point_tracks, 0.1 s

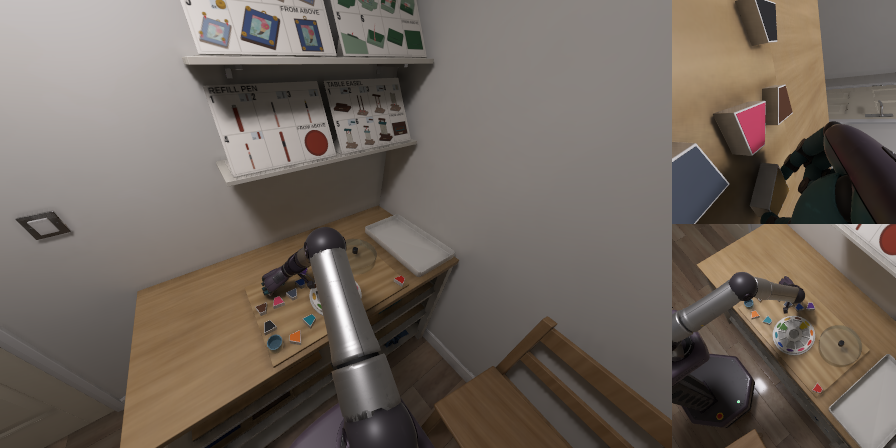R -283 276 966, -47 40 79, -65 44 -61, 20, tips 15 21 124, 16 69 125, 6 43 71, -10 40 63, -21 39 57. Base. Camera 831, 0 -81 -59
0: (276.6, 281.6, 0.871)
1: (273.2, 284.1, 0.978)
2: (265.3, 289.9, 0.954)
3: (0.015, 0.021, 0.124)
4: (0.016, 0.069, 0.125)
5: (0.006, 0.043, 0.071)
6: (-0.010, 0.040, 0.063)
7: (-0.021, 0.039, 0.057)
base: (0.000, 0.000, 0.000)

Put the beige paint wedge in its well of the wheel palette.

0: (281.8, 279.8, 0.852)
1: (277.6, 283.0, 0.958)
2: (272.3, 286.4, 0.943)
3: (0.016, 0.039, 0.120)
4: (0.017, 0.051, 0.120)
5: (0.006, 0.043, 0.068)
6: (-0.010, 0.040, 0.061)
7: (-0.020, 0.040, 0.054)
